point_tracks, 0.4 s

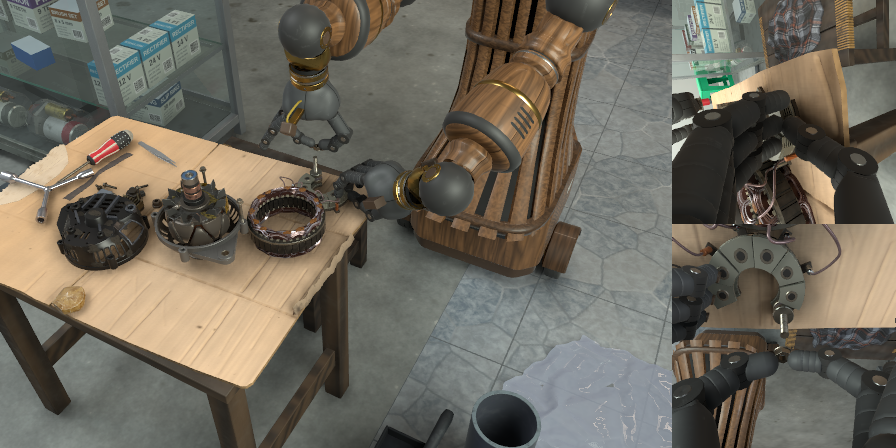R -33 -133 1127, 5 62 78, -94 -23 24, 6, tips 0 -14 129, 23 90 139, 0 11 131, -23 90 139. L 29 -54 1114, -54 -2 84, 36 90 26, 0, tips 0 7 144, 23 -5 146, 0 -7 147, -23 -7 147. Camera 1242, -2 -73 -68
0: (310.1, 91.5, 1.033)
1: (323.0, 147.3, 1.124)
2: (308.6, 144.3, 1.130)
3: (0.000, -0.014, 0.129)
4: (0.023, 0.090, 0.139)
5: (0.000, 0.011, 0.131)
6: (-0.023, 0.090, 0.139)
10: (395.6, 189.7, 1.013)
11: (354.2, 196.3, 1.117)
12: (350.0, 185.6, 1.112)
13: (0.000, 0.007, 0.144)
14: (0.023, -0.005, 0.146)
15: (0.000, -0.007, 0.147)
16: (-0.023, -0.007, 0.147)

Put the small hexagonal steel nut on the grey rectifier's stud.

0: (309.5, 97.4, 1.036)
1: (318.3, 152.8, 1.128)
2: (306.9, 151.3, 1.130)
3: (0.000, -0.012, 0.128)
5: (0.000, 0.007, 0.129)
10: (395.3, 190.0, 1.015)
11: (354.2, 196.6, 1.119)
12: (350.0, 185.9, 1.114)
13: (0.000, 0.006, 0.144)
15: (0.000, -0.004, 0.145)
16: (-0.023, -0.005, 0.146)
